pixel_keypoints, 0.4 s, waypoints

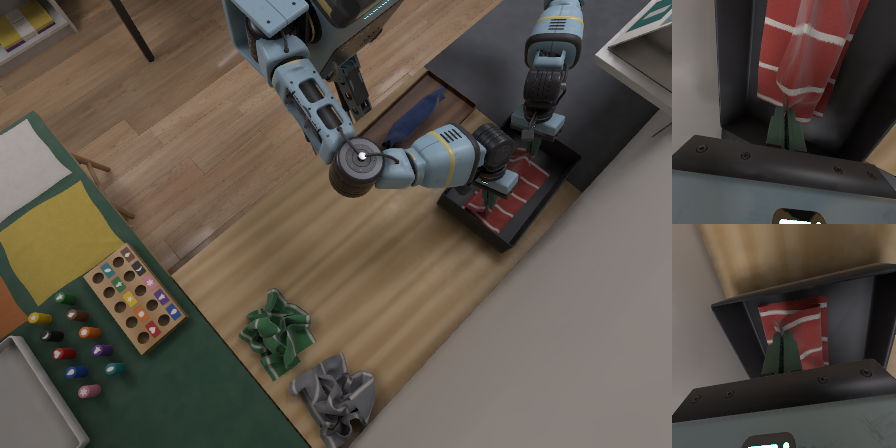R 393 -56 1002, 29 55 79, -68 -46 57, 2. L 527 -200 1052, 28 55 79, -69 -46 56, 2. Base. Camera 1004, 0 -33 -94

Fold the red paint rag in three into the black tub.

R656435518657480521652476516 L702352517693399515698402520 B500500500
